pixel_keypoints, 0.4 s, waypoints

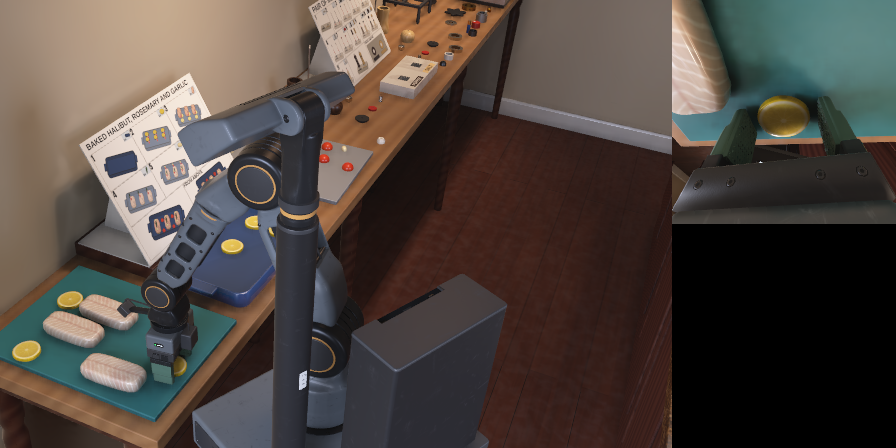R -311 264 1508, -6 82 56, 26 -53 81, 68. Base. Camera 1993, 6 -82 -56

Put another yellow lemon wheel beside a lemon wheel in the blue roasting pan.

R334633500330722506345688494 B500500500
